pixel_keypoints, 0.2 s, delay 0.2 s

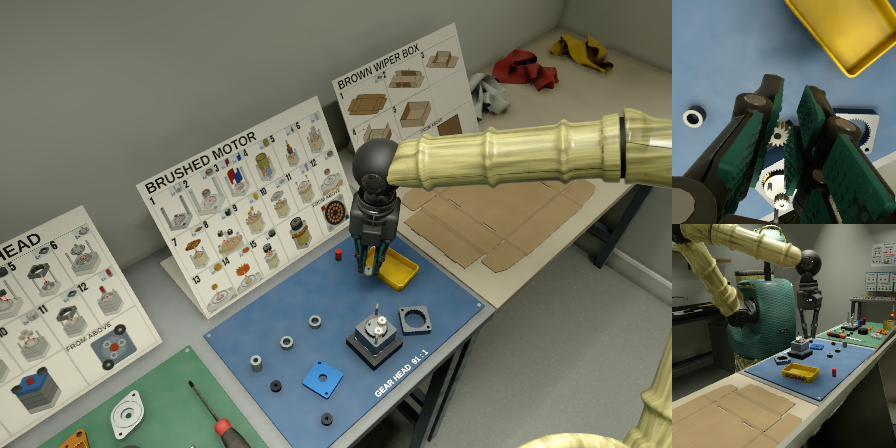R 64 64 969, -2 66 75, 99 14 -10, 14. Camera 890, 1 -67 -74

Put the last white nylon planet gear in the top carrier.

R543531430530590438544600433
